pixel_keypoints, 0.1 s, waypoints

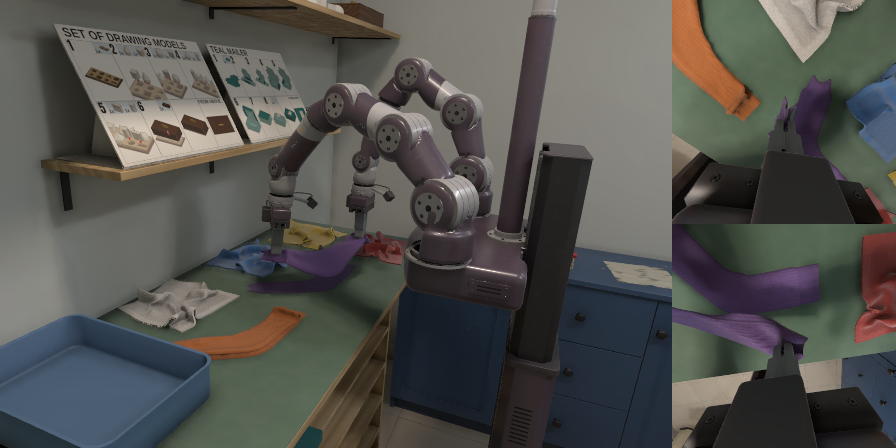R 73 28 1456, -6 96 29, 38 -24 89, 2. L -162 67 1289, -12 96 27, -20 -29 94, 4. Base. Camera 1463, 5 -95 -29

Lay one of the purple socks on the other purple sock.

R524456507520514504523511510 L444473508438533511440539505 B501501500
